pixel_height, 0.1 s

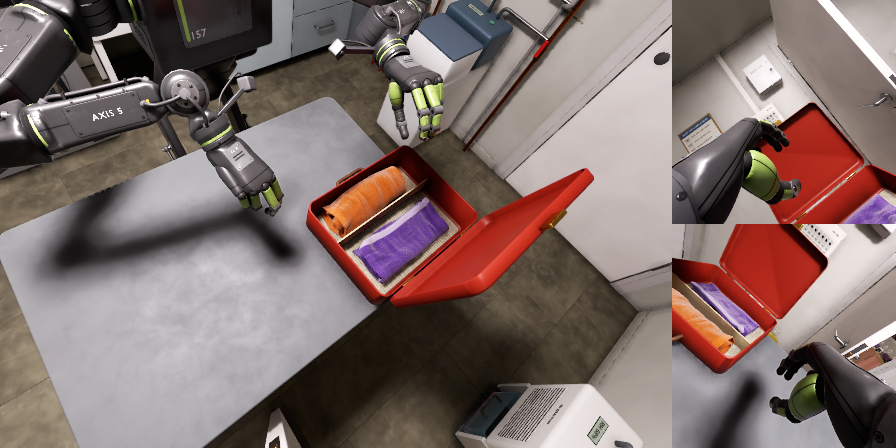R -52 568 330, 14 99 -10, 76 -17 -63, 32, tips 14 23 125, 24 70 126, 6 71 125, -10 40 66, -22 39 59. L 222 441 428, 31 67 -67, -28 74 61, 51, tips 15 -14 124, 23 -80 125, 6 -79 125, -10 -41 66, -22 -39 59. Base. Camera 737, 15 88 45, 99 -16 0

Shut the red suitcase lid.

R261199169500500500501t500500500i500500500m500500500r500500500l501500499 L395137256494500497501t500500500i500500500r500500500l500500500 B500500500
